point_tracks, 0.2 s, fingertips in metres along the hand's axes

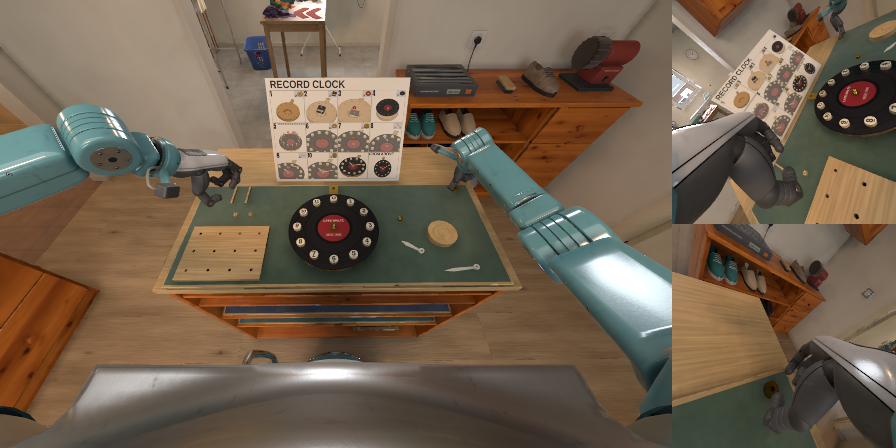R 393 -127 723, 0 57 82, 81 -48 34, 20, tips 17 23 106, 17 71 108, 6 43 74. L -246 -66 505, 0 57 82, -48 72 -50, 15, tips 17 -26 106, 17 -68 108, 6 -44 74. Base. Head 0 55. Camera 551, 0 -57 -82
0: (475.8, 153.0, 0.625)
1: (452.8, 186.4, 0.717)
2: (460.4, 181.2, 0.730)
3 thumb: (0.017, 0.023, 0.106)
4 index: (0.017, 0.071, 0.108)
5 middle: (0.006, 0.043, 0.074)
10: (199.4, 148.5, 0.407)
11: (220.0, 198.7, 0.496)
12: (231.3, 188.6, 0.514)
13 thumb: (0.017, -0.026, 0.106)
14 index: (0.017, -0.068, 0.108)
15 middle: (0.006, -0.044, 0.074)
base: (0.000, 0.000, 0.000)
head: (-0.001, 0.959)

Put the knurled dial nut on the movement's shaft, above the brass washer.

0: (472.4, 158.4, 0.640)
1: (450.2, 190.4, 0.732)
2: (457.8, 185.2, 0.745)
10: (199.4, 148.5, 0.407)
11: (220.0, 198.7, 0.496)
12: (231.4, 188.6, 0.514)
head: (-0.004, 0.960)
